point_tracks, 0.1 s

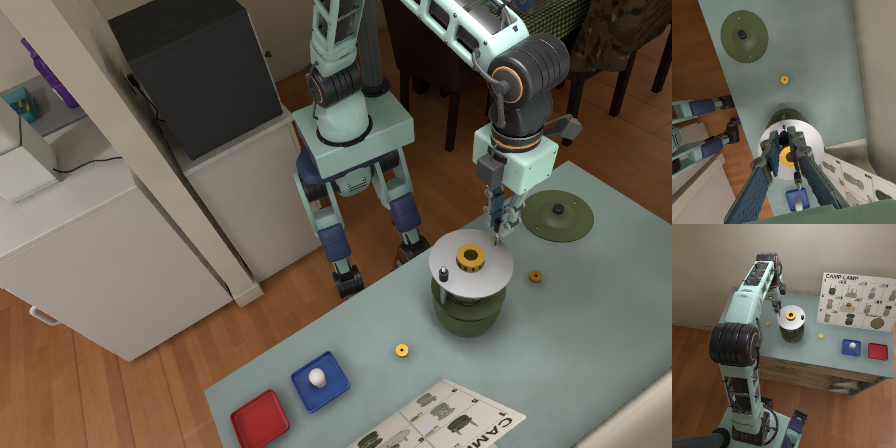R 277 -5 694, 20 61 77, 50 61 -62, 15. Base. Camera 1706, -20 -60 -77
0: (508.5, 169.0, 0.602)
1: (491.9, 213.5, 0.705)
2: (507.4, 226.2, 0.683)
base: (0.000, 0.000, 0.000)

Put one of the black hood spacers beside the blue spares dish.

0: (505.7, 161.8, 0.587)
1: (489.8, 209.0, 0.688)
2: (504.0, 220.5, 0.669)
